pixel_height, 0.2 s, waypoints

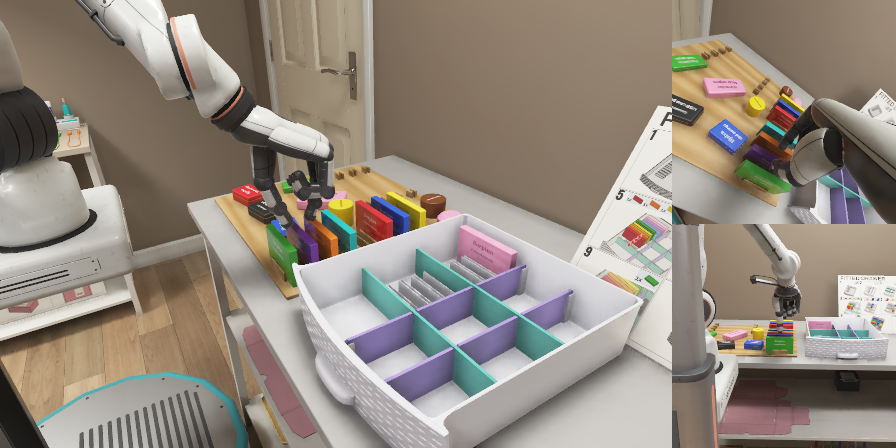R -78 297 633, 2 100 1, 88 -2 47, 8, tips 21 46 177, 23 88 178, 8 62 106, -14 57 93, -30 55 85. Base. Camera 406, -2 45 89, 100 5 0

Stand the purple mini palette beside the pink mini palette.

R298215103500500501499t500501500i500500500m500500500r500501499l500500500
